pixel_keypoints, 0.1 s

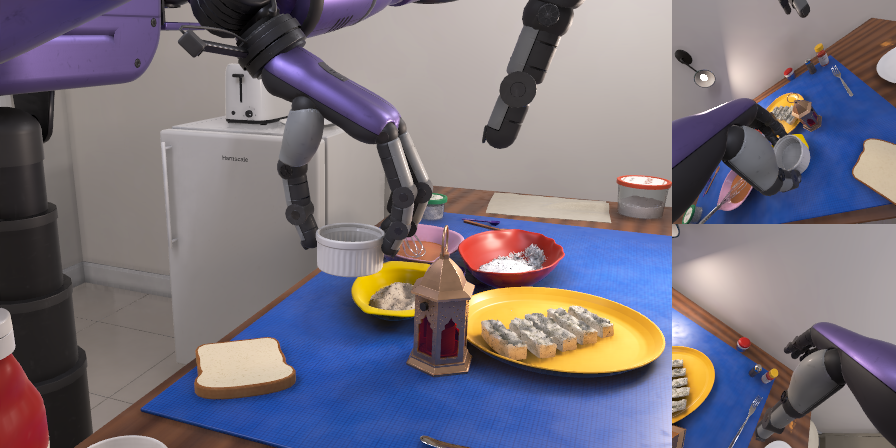R 233 -75 530, 0 96 27, 92 11 -38, 168, tips 26 -18 216, 37 182 218, 7 183 219, -22 184 213, -49 181 180. L 16 12 874, 1 96 29, -98 -5 20, 77, tips 26 -33 217, 37 -139 219, 7 -134 219, -22 -130 213, -48 -134 191. Camera 380, 0 -96 -27

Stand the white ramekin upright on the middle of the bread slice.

R812129501672349500894369501 L481383454450521457513531451t503469494i499523497m500509498r500500500l500500500
